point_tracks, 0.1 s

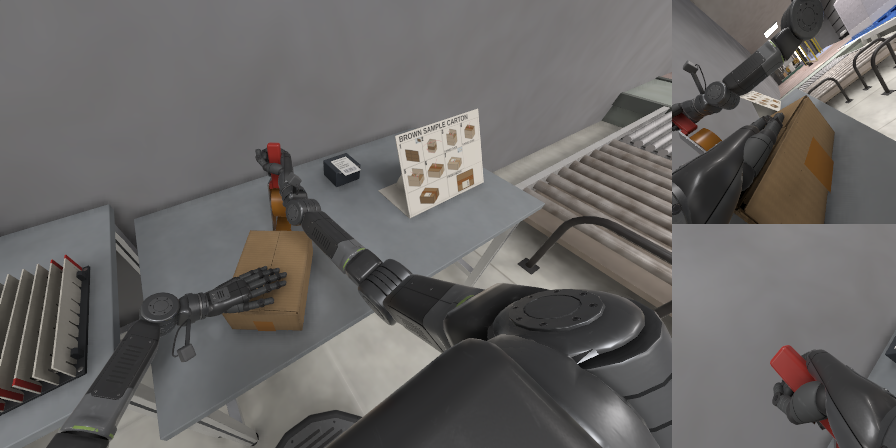R -222 -194 745, -92 -37 14, 39 -81 43, 0, tips 27 51 114, 21 44 92, 6 32 76, -9 26 74, -22 25 71. L -204 217 697, 38 45 81, -76 65 0, 30, tips 55 -104 74, 27 -144 96, 4 -154 101, -18 -145 97, -40 -123 85. Base. Head -32 46. Camera 701, 0 -69 -72
0: (294.5, 168.3, 0.728)
1: (254.4, 156.5, 0.740)
2: (258.1, 151.5, 0.749)
3: (0.027, 0.051, 0.114)
4: (0.021, 0.044, 0.092)
5: (0.006, 0.032, 0.076)
6: (-0.009, 0.026, 0.074)
7: (-0.022, 0.025, 0.071)
10: (224.9, 294.9, 0.600)
11: (250.4, 311.4, 0.697)
12: (264.8, 299.1, 0.697)
13: (0.055, -0.104, 0.074)
14: (0.027, -0.144, 0.096)
15: (0.004, -0.154, 0.101)
16: (-0.018, -0.145, 0.097)
17: (-0.040, -0.123, 0.085)
base: (0.000, 0.000, 0.000)
head: (-0.560, 0.803)

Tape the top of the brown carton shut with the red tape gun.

0: (294.3, 168.1, 0.727)
1: (254.3, 156.6, 0.741)
2: (258.0, 151.7, 0.750)
3: (0.030, 0.066, 0.105)
4: (0.020, 0.037, 0.085)
5: (0.006, 0.032, 0.071)
6: (-0.008, 0.026, 0.071)
7: (-0.019, 0.025, 0.065)
10: (225.9, 296.7, 0.604)
11: (250.4, 313.4, 0.700)
12: (264.6, 301.5, 0.701)
13: (0.056, -0.103, 0.075)
14: (0.026, -0.142, 0.099)
15: (0.004, -0.151, 0.105)
16: (-0.018, -0.142, 0.100)
17: (-0.039, -0.123, 0.085)
head: (-0.558, 0.803)
